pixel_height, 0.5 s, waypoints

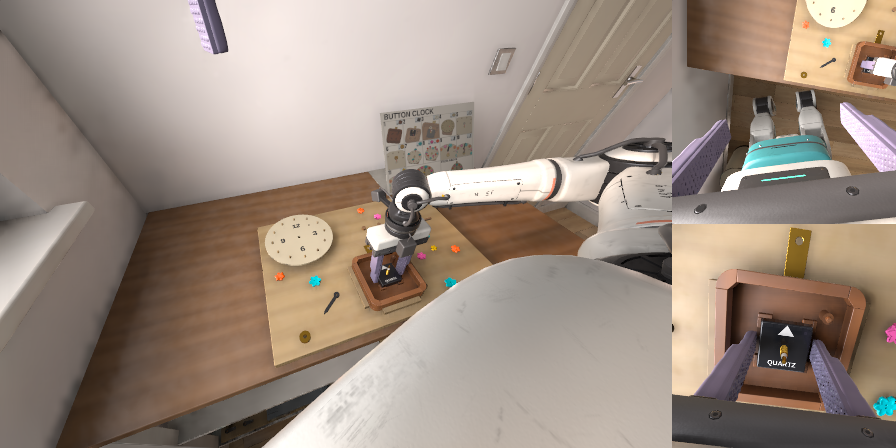R 133 496 328, 0 100 0, 95 0 32, 63. L -138 11 152, 0 100 0, 80 0 60, 128. Base. Camera 542, 0 70 72, 100 0 0

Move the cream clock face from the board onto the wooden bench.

R388266071500500500501 L069034531 B500500500
